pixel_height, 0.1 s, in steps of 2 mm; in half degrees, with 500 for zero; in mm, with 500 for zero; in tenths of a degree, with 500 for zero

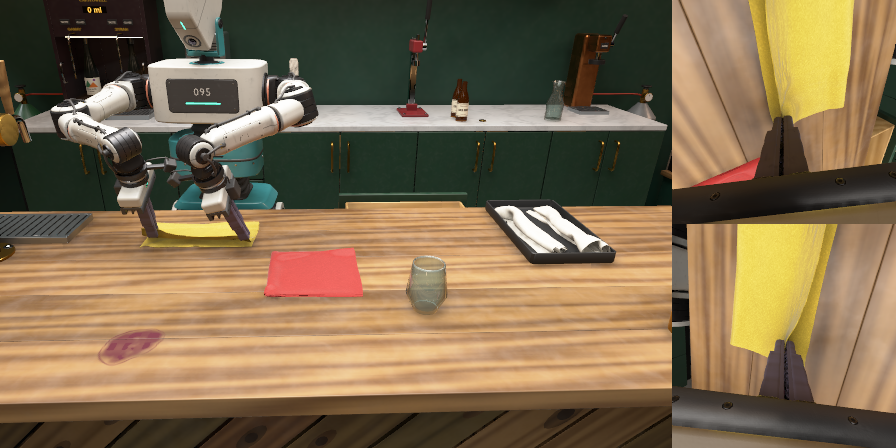R -449 510 1106, -1 93 36, 4 36 -93, 2. L -223 509 1092, 27 89 36, -4 -36 93, 2. Base. Camera 1463, 0 40 91, 100 -1 0

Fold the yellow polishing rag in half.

R152233474502500501499 L243236474501500500499 B500500500
